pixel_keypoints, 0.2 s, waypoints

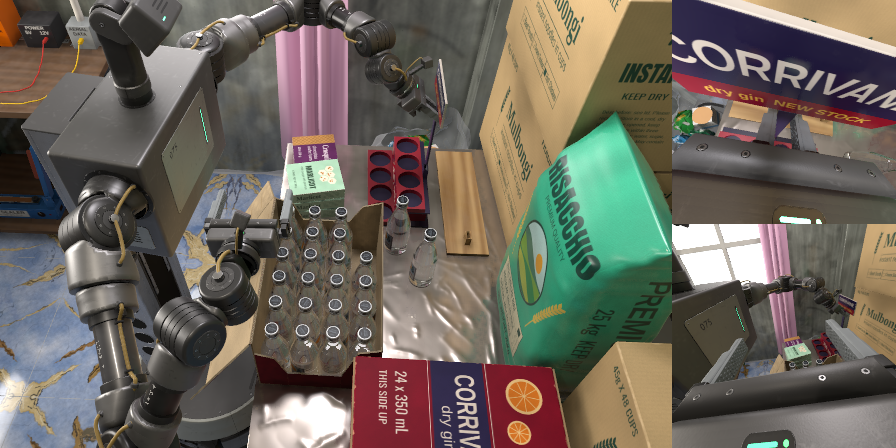R -142 -46 972, 9 -73 68, 99 0 -12, 110. L 275 -299 1504, 75 44 50, -3 77 -63, 19. Base. Camera 1279, 1 -63 -78

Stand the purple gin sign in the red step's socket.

R405537500 L568301503599342507599334499 B500500500
